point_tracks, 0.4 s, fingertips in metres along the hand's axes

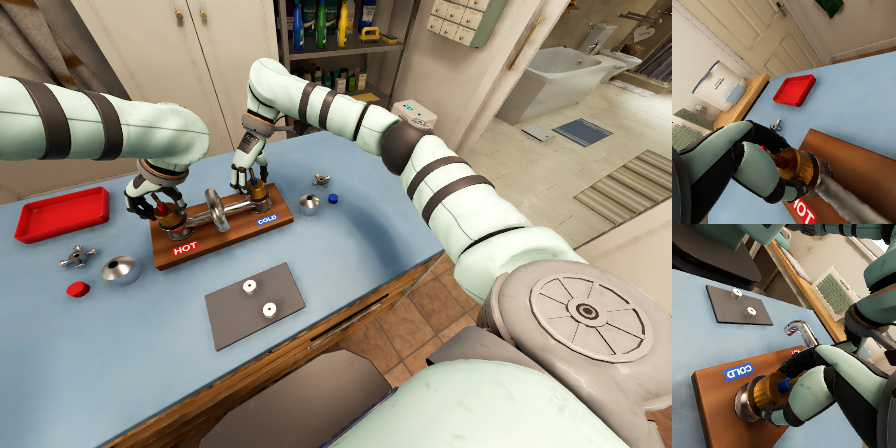R -186 -89 515, -8 60 79, -56 63 -54, 39, tips 12 13 105, 20 65 106, 5 64 106. L -341 -24 452, -8 61 79, 98 -9 18, 39, tips 13 -14 104, 20 -65 106, 5 -65 106. Base. Camera 466, 8 -60 -79
0: (240.9, 136.8, 0.420)
1: (263.4, 177.5, 0.531)
2: (244.0, 191.3, 0.500)
3 thumb: (0.012, 0.013, 0.105)
4 index: (0.020, 0.065, 0.106)
5 middle: (0.005, 0.064, 0.106)
10: (127.3, 162.2, 0.357)
11: (181.9, 209.8, 0.457)
12: (149.5, 212.3, 0.447)
13 thumb: (0.013, -0.014, 0.104)
14 index: (0.020, -0.065, 0.106)
15 middle: (0.005, -0.065, 0.106)
base: (0.000, 0.000, 0.000)

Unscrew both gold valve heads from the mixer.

0: (241.7, 137.0, 0.421)
1: (270.7, 182.8, 0.523)
2: (238.5, 185.8, 0.509)
3 thumb: (0.013, 0.008, 0.105)
4 index: (0.019, 0.071, 0.106)
5 middle: (0.005, 0.072, 0.105)
10: (127.5, 162.3, 0.357)
11: (177.6, 218.8, 0.443)
12: (155.6, 203.4, 0.462)
13 thumb: (0.013, -0.008, 0.104)
14 index: (0.020, -0.071, 0.106)
15 middle: (0.005, -0.071, 0.105)
